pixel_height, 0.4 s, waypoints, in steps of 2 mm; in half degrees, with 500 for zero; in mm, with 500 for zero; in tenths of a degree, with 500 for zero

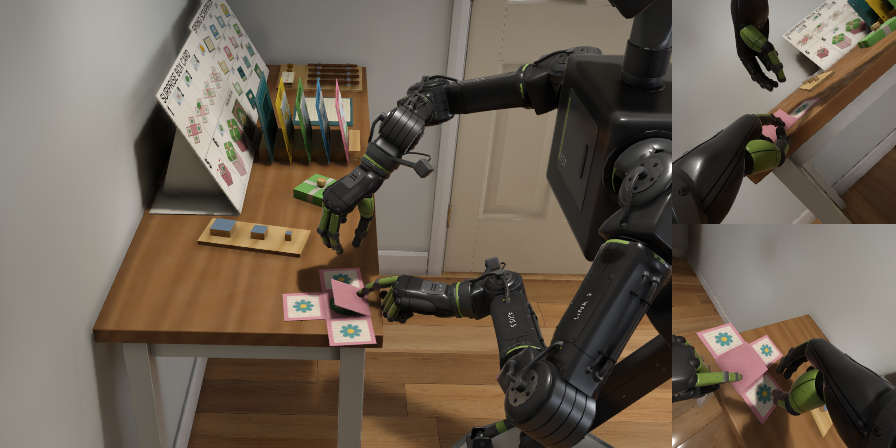R 32 737 1146, -3 100 -4, -88 -5 -47, 23, tips 15 28 125, 24 66 126, 6 65 125, -10 40 66, -21 39 60. L 106 846 1069, -52 84 16, 81 54 -24, 0, tips 33 -78 95, 29 -110 121, 5 -40 64, -10 -38 58, -22 -37 55. Base. Camera 1626, 1 52 85, 100 -2 0

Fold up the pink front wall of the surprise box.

R348242445500508501501t500500500i500500500m500500500r500500500l500500500 L387319388499500498500t500500500i499509503m500500500r500500500l501500500
